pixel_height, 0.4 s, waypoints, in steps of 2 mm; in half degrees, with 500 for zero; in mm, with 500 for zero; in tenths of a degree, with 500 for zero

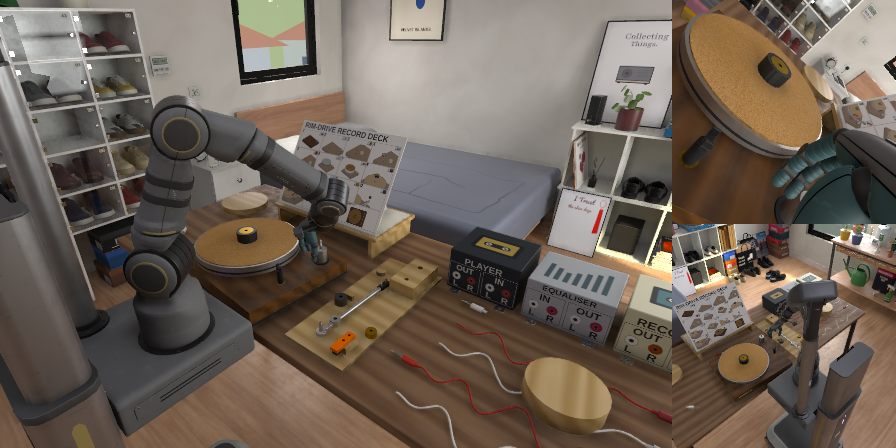R -75 499 856, -1 100 4, -46 -4 89, 38, tips 13 14 104, 18 64 106, 3 65 105. Base. Camera 1417, -1 44 90, 100 2 0

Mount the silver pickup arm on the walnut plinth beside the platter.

R329259449498572500501t500500500i500500500m500501500 B500500500
